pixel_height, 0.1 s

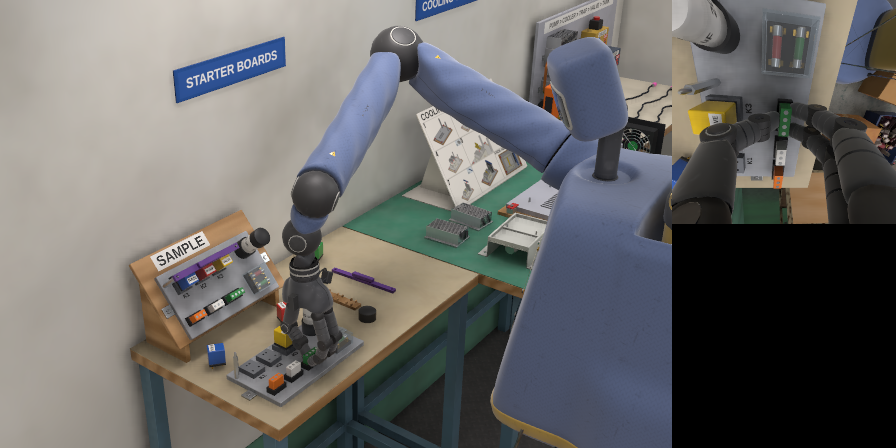R -63 1028 1471, 5 100 -5, 80 -7 -60, 7, tips 0 -15 174, 15 15 176, -15 14 177. Camera 1069, -1 45 89, 100 1 0

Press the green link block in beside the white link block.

R310351040500500500493t500532482i500473488m500473487
